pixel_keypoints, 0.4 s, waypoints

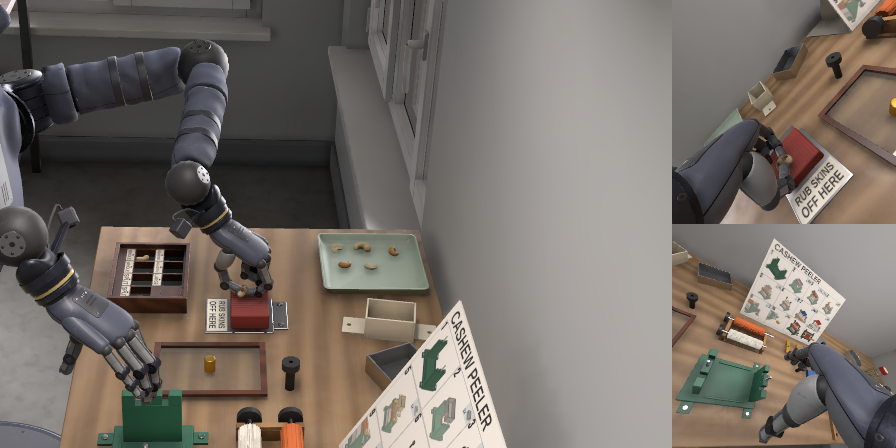R -288 193 1426, -6 86 50, 97 17 -17, 96, tips 15 -12 123, 21 106 124, 4 106 125, -13 107 122, -28 104 102. L -155 123 1909, -6 86 51, -98 -15 13, 1, tips 17 -35 106, 19 -55 107, 7 -45 62, -10 -43 56, -22 -42 51. Base. Camera 1121, 6 -86 -51

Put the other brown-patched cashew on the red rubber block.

R271607500 L410523503405611502414613503t501494497i501506497m500500501r500500500l500500500 B500500500
